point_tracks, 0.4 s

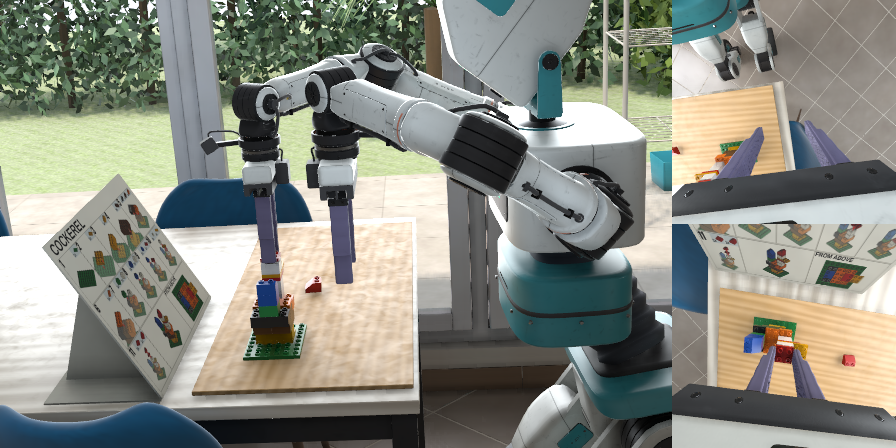R -113 47 1742, 7 95 30, 6 -31 95, 31. L 14 59 1495, 7 95 31, -6 31 -95, 76. Base. Camera 733, -7 -95 -30
0: (262.6, 183.1, 1.706)
1: (267.2, 255.7, 1.718)
2: (270.9, 245.7, 1.766)
10: (338.7, 184.9, 1.459)
11: (342.9, 275.3, 1.450)
12: (346.3, 252.6, 1.541)
base: (0.000, 0.000, 0.000)

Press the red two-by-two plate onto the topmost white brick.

0: (263.6, 189.0, 1.709)
1: (269.6, 258.4, 1.735)
2: (271.1, 254.4, 1.755)
10: (338.5, 185.1, 1.459)
11: (342.6, 275.4, 1.450)
12: (346.1, 252.7, 1.541)
